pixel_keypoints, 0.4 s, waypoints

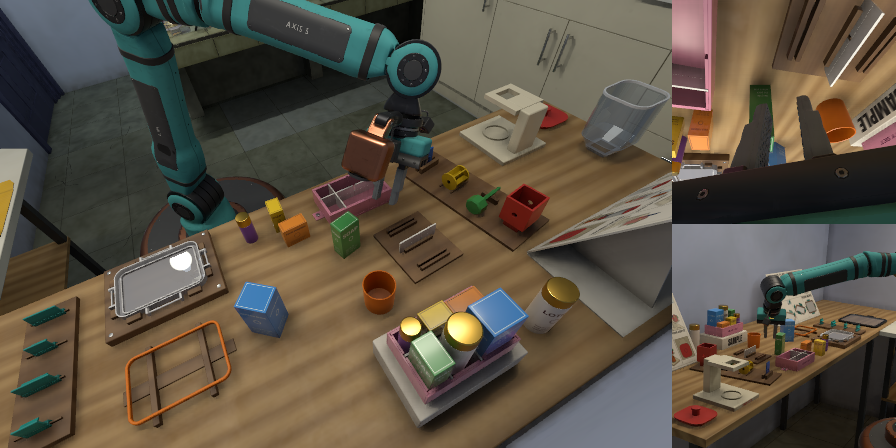R 96 -56 640, -14 88 46, 84 35 -41, 25. Camera 1361, -10 -65 -76

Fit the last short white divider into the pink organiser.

R612402443575478472589495463
